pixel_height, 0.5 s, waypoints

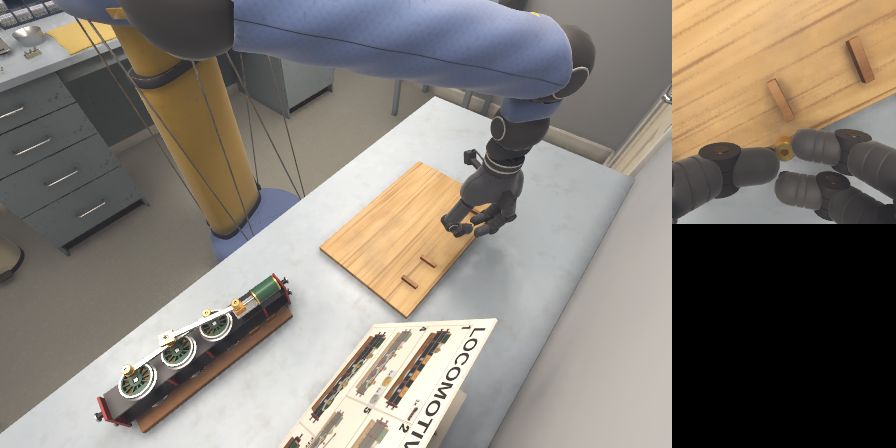R 268 578 427, 1 100 0, 96 -1 27, 2, tips 0 -15 159, 15 14 161, -15 5 158. Camera 633, -3 79 61, 100 3 0

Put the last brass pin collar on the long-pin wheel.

R442236097501513501498t500505498i500493497m500500500
